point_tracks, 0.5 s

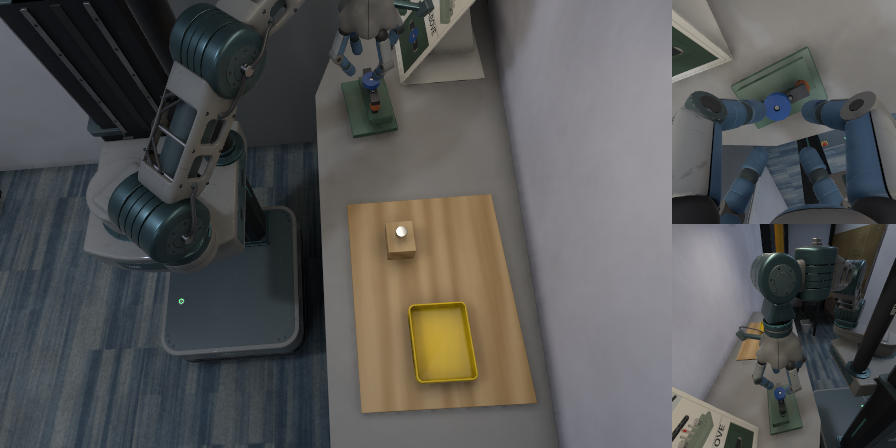R 61 -318 857, 6 41 91, -87 46 -15, 55, tips 0 -37 158, 37 0 158, 0 37 158, -37 0 158. Base. Camera 810, -6 -41 -91
0: (366.9, 5.8, 0.748)
1: (382.8, 50.8, 0.863)
2: (349.6, 66.6, 0.852)
3: (0.000, -0.037, 0.158)
4: (0.037, 0.000, 0.158)
5: (0.000, 0.037, 0.158)
6: (-0.037, 0.000, 0.158)
base: (0.000, 0.000, 0.000)

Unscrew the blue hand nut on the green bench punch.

0: (368.6, 9.7, 0.756)
1: (385.1, 55.1, 0.870)
2: (350.5, 68.6, 0.861)
3: (0.000, -0.038, 0.158)
